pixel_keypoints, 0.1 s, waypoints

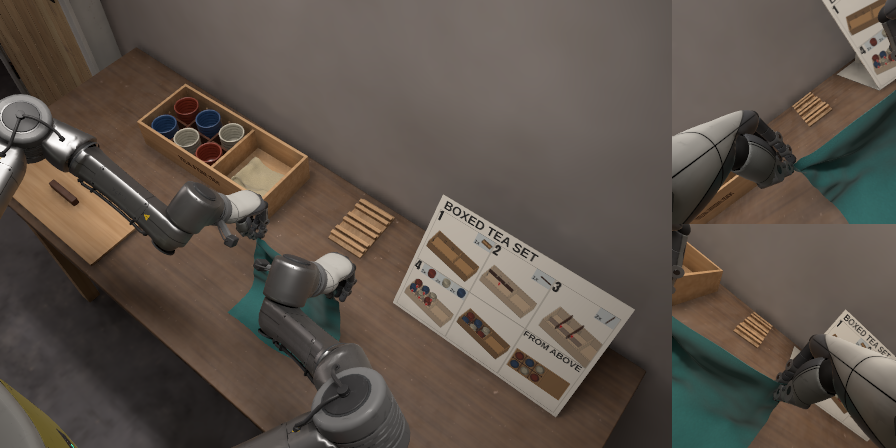R -8 138 1283, 6 59 81, 65 -64 42, 0, tips 17 44 135, 26 55 136, 6 54 136, -11 51 131. L -179 20 1367, 2 56 83, -65 64 -42, 0, tips 18 -48 133, 27 -59 136, 6 -51 134, -11 -51 132. Base. Camera 1300, -2 -56 -83

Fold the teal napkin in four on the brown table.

R504545534502598530510586532t502519493i497489496m500494497r500501500 L425460533428512529434505529t501490496i496511496m500501499r500498500 B500500500
